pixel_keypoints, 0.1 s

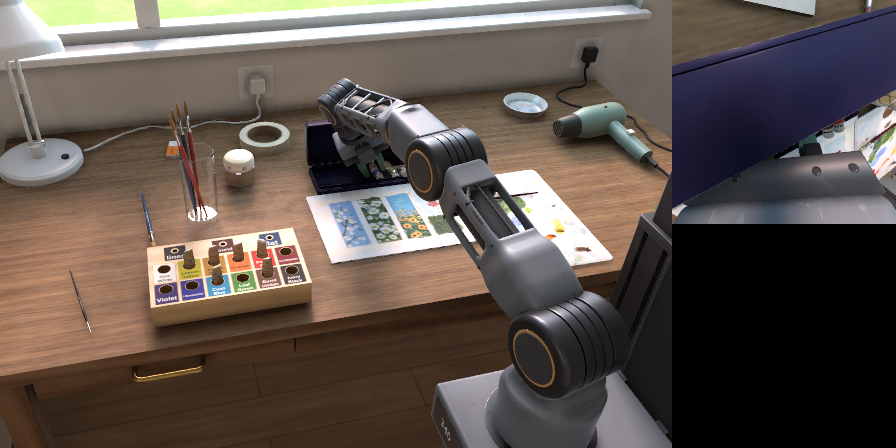R 76 -126 1432, 35 55 76, 91 -41 -12, 27. Base. Camera 794, 3 -79 -61

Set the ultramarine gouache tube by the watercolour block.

R522350501525415500546403502 B500500500
